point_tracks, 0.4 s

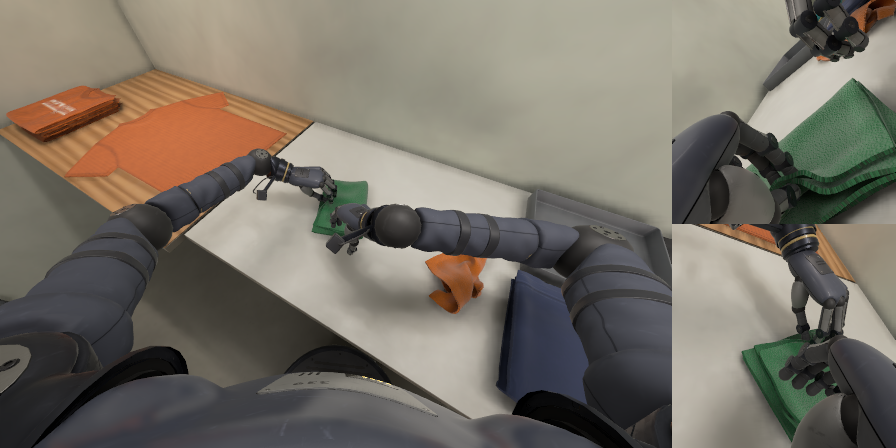R 17 32 569, -13 55 83, -41 -79 45, 70, tips 14 5 124, 21 89 125, 4 89 125, -13 90 122, -27 92 108. L -29 -77 705, 47 49 73, -88 15 46, 0, tips 17 -44 122, 23 -59 125, 5 -60 125, -13 -55 122, -28 -57 109. Base. Head 6 54. Camera 564, 0 -58 -81
0: (350.9, 207.0, 0.470)
1: (349.6, 250.5, 0.549)
2: (334.5, 221.7, 0.590)
3: (0.014, 0.005, 0.124)
4: (0.021, 0.089, 0.125)
5: (0.004, 0.089, 0.125)
6: (-0.013, 0.090, 0.122)
7: (-0.027, 0.092, 0.108)
10: (304.2, 173.6, 0.617)
11: (323.2, 199.2, 0.710)
12: (328.7, 197.9, 0.701)
13: (0.017, -0.044, 0.122)
14: (0.023, -0.059, 0.125)
15: (0.005, -0.060, 0.125)
16: (-0.013, -0.055, 0.122)
17: (-0.028, -0.057, 0.109)
base: (0.000, 0.000, 0.000)
head: (0.099, 0.948)

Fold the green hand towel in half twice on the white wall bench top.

0: (350.9, 207.0, 0.470)
1: (349.7, 250.5, 0.549)
2: (334.5, 221.7, 0.590)
3: (0.015, 0.005, 0.124)
7: (-0.028, 0.091, 0.109)
10: (304.4, 172.8, 0.614)
11: (323.5, 198.5, 0.707)
12: (329.0, 197.3, 0.697)
13: (0.020, -0.072, 0.107)
14: (0.020, -0.041, 0.118)
15: (0.004, -0.051, 0.121)
